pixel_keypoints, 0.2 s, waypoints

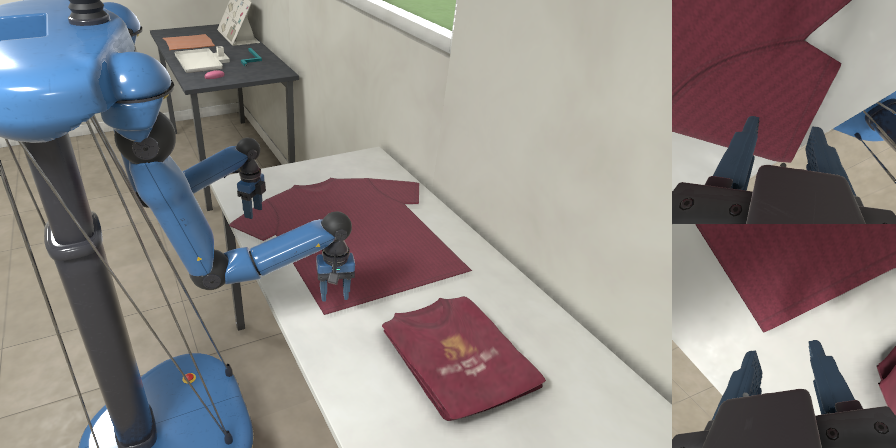R -3 188 1444, -2 81 58, 99 -5 11, 49. L -276 -46 1793, -2 83 56, -41 51 -76, 49. Base. Camera 1050, 2 -83 -56

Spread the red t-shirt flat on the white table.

R497551511483605508508599512 L411433503407488503419473502 B500500500
